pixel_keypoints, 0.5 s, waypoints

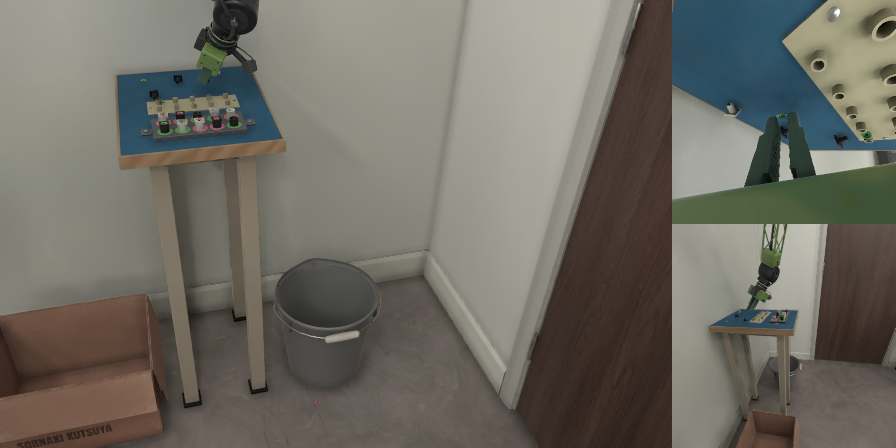R -300 -324 1433, -44 44 78, -22 79 -57, 12. Camera 1401, 4 -81 -58

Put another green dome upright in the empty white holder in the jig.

R364223496366278500365290503
